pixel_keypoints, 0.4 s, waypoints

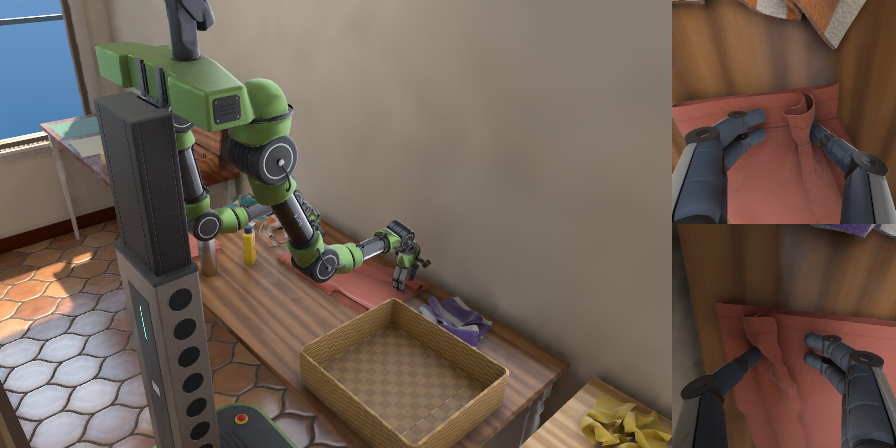R 237 203 1896, -1 87 49, -61 38 -70, 46, tips 0 -34 146, 12 30 147, -12 29 147. L -101 88 2098, -1 88 48, 88 -23 42, 46, tips 0 35 146, 12 -29 147, -12 -27 147. Base. Camera 1920, 1 -88 -48

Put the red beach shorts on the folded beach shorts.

R571543500574580502562595498t500499500i500502500m500505500 L472492500482529501463537499t500500499i500495499m500494500 B500500500
